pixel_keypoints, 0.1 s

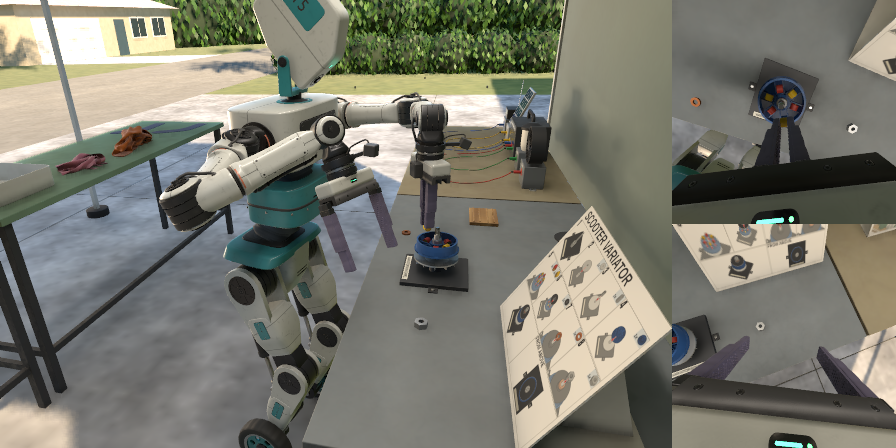R 71 59 951, 35 93 10, -67 32 -67, 126. L 230 -6 1175, 4 92 40, 25 38 -89, 13. Base. Camera 625, -3 -92 -40

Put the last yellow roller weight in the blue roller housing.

R514460500 L591442509590510514588506504
